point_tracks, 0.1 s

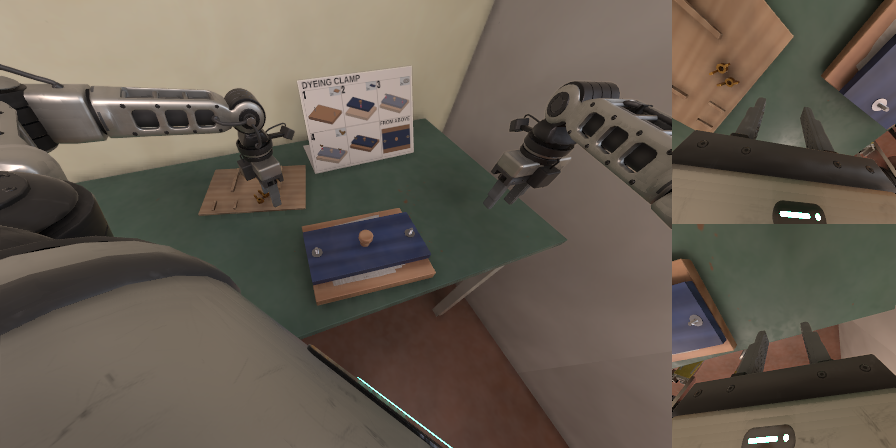R 374 -54 509, -1 62 79, 97 -19 15, 46. L -164 -74 569, 1 62 78, 58 63 -51, 50. Base. Head 33 52. Camera 519, 0 -61 -79
0: (537.2, 153.6, 0.415)
1: (486.8, 201.7, 0.504)
2: (511.8, 196.7, 0.514)
10: (257.2, 152.9, 0.475)
11: (276.5, 201.9, 0.551)
12: (264.5, 186.3, 0.587)
base: (0.000, 0.000, 0.000)
head: (0.575, 0.909)

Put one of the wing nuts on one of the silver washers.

10: (243.7, 141.4, 0.502)
11: (266.2, 188.3, 0.582)
12: (250.2, 176.2, 0.611)
